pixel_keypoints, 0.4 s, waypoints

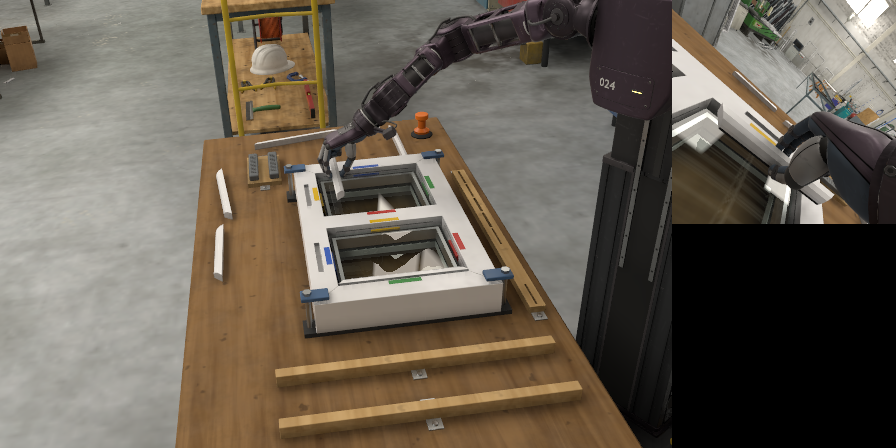R -2 -114 1590, -14 86 49, -98 -6 -17, 14, tips 13 24 104, 19 50 105, 6 50 105, -8 35 47, -18 35 43. Base. Camera 1675, -5 -85 -52

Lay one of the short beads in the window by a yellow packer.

R497362492494435495485434497t500510497i499495499m500494497r500500500l501499501 B500500500
